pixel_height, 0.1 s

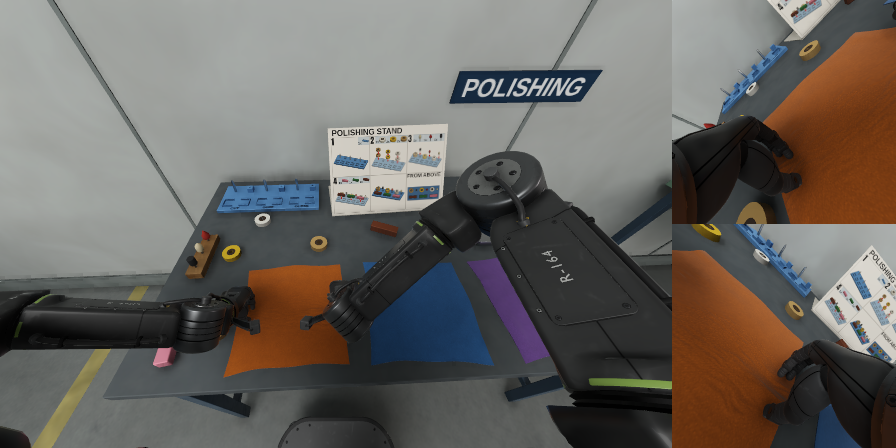R 3 557 259, 0 100 1, -6 0 100, 39, tips 12 12 105, 18 61 105, 3 67 106, -10 52 102, -23 54 92. L -218 556 244, 0 100 1, 6 1 -100, 26, tips 13 -20 105, 17 -51 106, 4 -65 106, -10 -51 102, -23 -53 92. Base. Head 0 45. Camera 570, 0 71 71, 100 0 0

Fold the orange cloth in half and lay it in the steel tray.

R336305011500500500484t500507500i500501500m500498500r500495500l500495500 L248311012499500500481t500494499i500507499m500501499r500505500l500506500
